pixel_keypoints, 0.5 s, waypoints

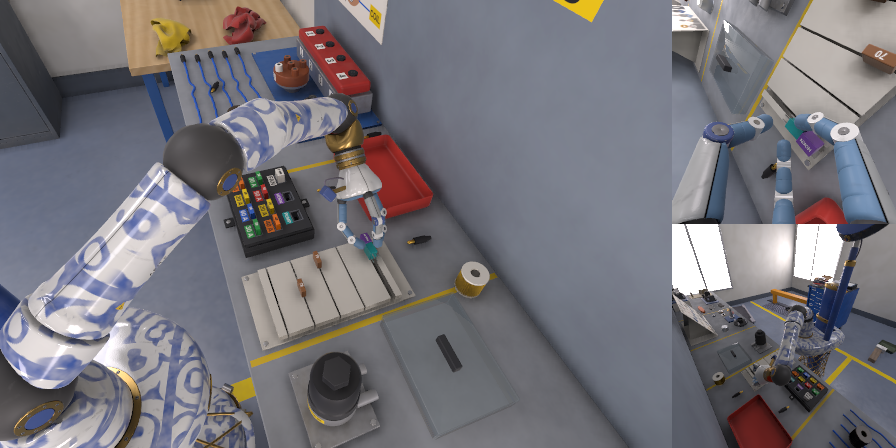R 72 30 769, 27 95 14, -32 -5 94, 30, tips 0 -23 146, 20 11 147, -20 11 146. Camera 677, 5 -63 -77

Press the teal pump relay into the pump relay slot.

R518443517537530526530528509t500507500i493496500m505497500
